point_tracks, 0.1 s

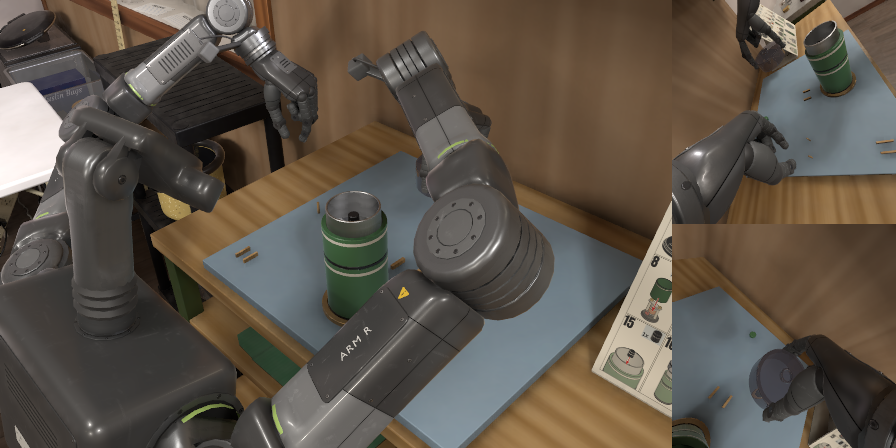R 163 -83 1001, 7 81 59, 65 -48 59, 89, tips 14 -5 125, 24 101 126, 6 98 125, -10 43 56, -22 42 51. L -72 -157 1174, 6 81 59, -90 -21 38, 9, tips 15 -30 124, 15 -64 126, 6 -43 74, -10 -40 66, -21 -39 59. Base. Camera 745, -6 -81 -59
0: (448.4, 91.1, 0.931)
1: (424.7, 183.1, 0.969)
2: (465.8, 150.7, 1.033)
3: (0.014, -0.005, 0.125)
4: (0.024, 0.101, 0.126)
5: (0.006, 0.098, 0.125)
6: (-0.010, 0.043, 0.056)
7: (-0.022, 0.042, 0.051)
10: (285.7, 66.1, 1.104)
11: (285.8, 130.6, 1.180)
12: (300.4, 133.2, 1.169)
13: (0.015, -0.030, 0.124)
14: (0.015, -0.064, 0.126)
15: (0.006, -0.043, 0.074)
16: (-0.010, -0.040, 0.066)
17: (-0.021, -0.039, 0.059)
base: (0.000, 0.000, 0.000)

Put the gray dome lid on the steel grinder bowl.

0: (416.0, 82.1, 0.897)
1: (395.9, 175.6, 0.939)
2: (433.1, 146.8, 0.996)
3: (0.015, 0.017, 0.128)
4: (0.023, 0.091, 0.128)
5: (0.006, 0.084, 0.125)
6: (-0.010, 0.042, 0.056)
10: (285.7, 66.1, 1.104)
11: (285.7, 130.5, 1.180)
12: (300.5, 133.2, 1.169)
13: (0.016, -0.030, 0.125)
